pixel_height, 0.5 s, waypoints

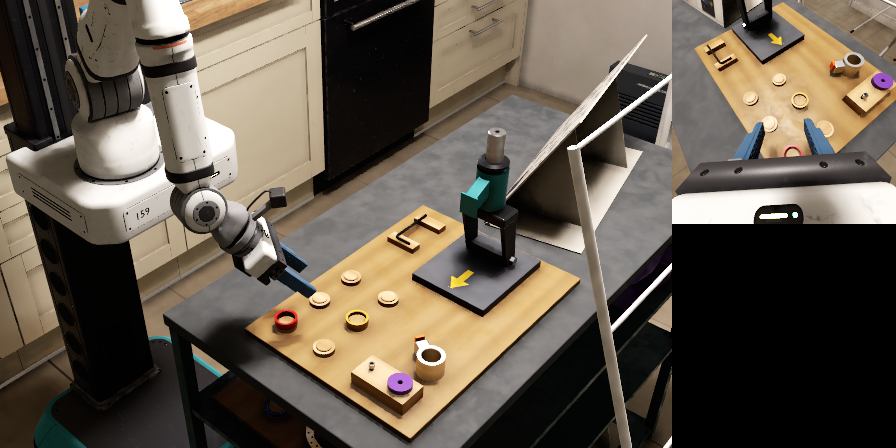R -69 866 1069, 64 75 16, 24 0 -97, 56. Base. Camera 969, -1 58 81, 100 2 0

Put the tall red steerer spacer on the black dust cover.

R274296076500503502500 B500500500
